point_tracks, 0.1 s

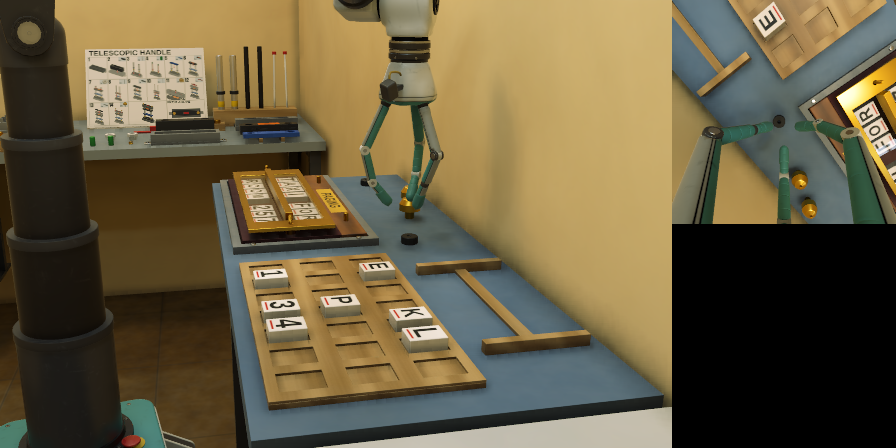R 105 -40 1128, 0 96 29, -58 -24 78, 38, tips 0 -26 200, 22 13 199, -22 13 200. Base. Camera 360, 0 -96 -29
0: (406.5, 117.5, 1.093)
1: (417.0, 200.6, 1.105)
2: (391.7, 192.6, 1.151)
3: (0.000, -0.026, 0.200)
4: (0.022, 0.013, 0.199)
5: (-0.022, 0.013, 0.200)
base: (0.000, 0.000, 0.000)

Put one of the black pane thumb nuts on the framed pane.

0: (411.3, 138.0, 1.096)
1: (423.0, 220.4, 1.110)
2: (395.1, 212.1, 1.152)
3: (0.000, -0.025, 0.199)
4: (0.023, 0.013, 0.200)
